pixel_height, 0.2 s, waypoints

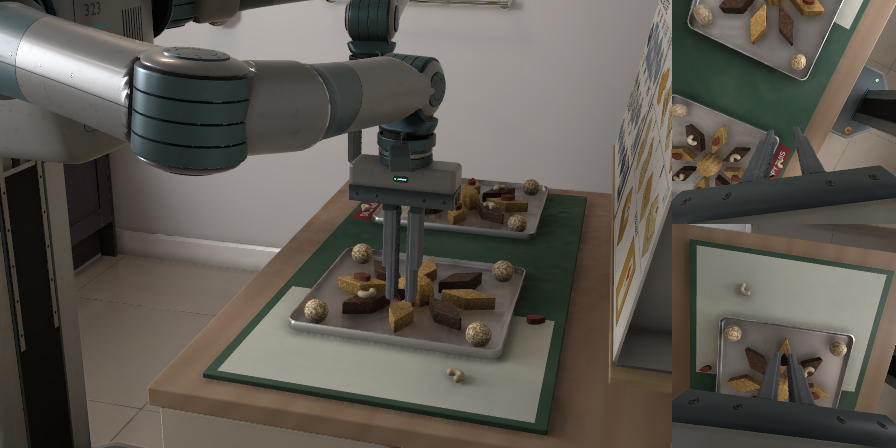R 84 459 1033, 0 100 0, -95 0 31, 13. L 56 423 1377, 0 100 0, -97 0 -26, 34. Base. Camera 518, 0 34 94, 100 0 0

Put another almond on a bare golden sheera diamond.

R401288058500499500497 L369180094 B500500500
